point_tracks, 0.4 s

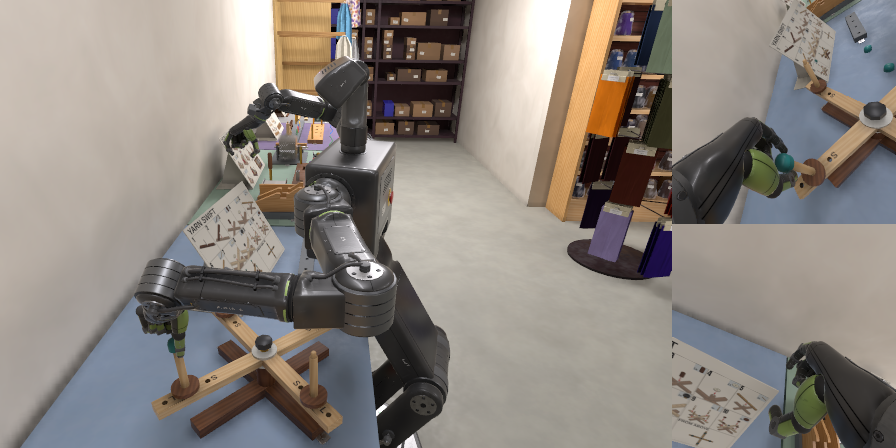R -313 -229 1440, -2 91 41, -96 -13 23, 39, tips 15 10 115, 15 84 115, 6 43 74, -10 41 66, -21 39 60. L -296 223 805, -2 90 43, 49 38 -78, 16, tips 15 -26 124, 15 -69 125, 7 -45 64, -10 -41 57, -22 -41 52. Base. Camera 772, 1 -91 -42
0: (238.9, 118.1, 1.391)
1: (249.4, 155.2, 1.433)
2: (233.3, 153.6, 1.447)
3: (0.015, 0.010, 0.115)
4: (0.015, 0.084, 0.115)
5: (0.006, 0.043, 0.074)
6: (-0.010, 0.041, 0.066)
7: (-0.021, 0.039, 0.060)
10: (167.3, 288.5, 0.754)
11: (178.7, 348.3, 0.791)
12: (174.7, 336.7, 0.819)
13: (0.015, -0.026, 0.124)
14: (0.015, -0.069, 0.125)
15: (0.007, -0.045, 0.064)
16: (-0.010, -0.041, 0.057)
17: (-0.022, -0.041, 0.052)
base: (0.000, 0.000, 0.000)

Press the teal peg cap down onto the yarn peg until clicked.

3: (0.015, 0.011, 0.114)
5: (0.006, 0.043, 0.075)
10: (166.4, 280.9, 0.748)
11: (177.9, 341.7, 0.784)
12: (173.8, 329.8, 0.814)
13: (0.015, -0.025, 0.124)
14: (0.015, -0.070, 0.125)
15: (0.006, -0.044, 0.072)
16: (-0.010, -0.040, 0.062)
17: (-0.021, -0.040, 0.058)
